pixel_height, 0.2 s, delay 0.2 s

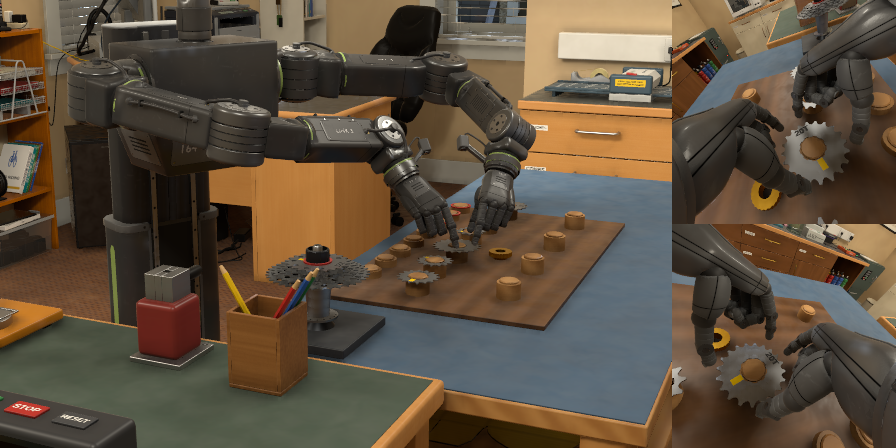R 182 501 1776, 30 94 15, 45 0 -89, 46, tips 13 0 105, 13 79 106, 5 37 63, -8 34 56, -18 33 50. L 239 498 1789, -34 94 1, 3 0 100, 46, tips 12 1 105, 13 -79 105, 5 -37 63, -8 -34 56, -17 -33 50. Base. Camera 557, 0 26 97, 100 1 0

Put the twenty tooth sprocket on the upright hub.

R441246038500500500501t500500500i500500500m500500500r500500500l500500500 L472241042500500500501t500500500i500501500m500501499r501500500l500500500
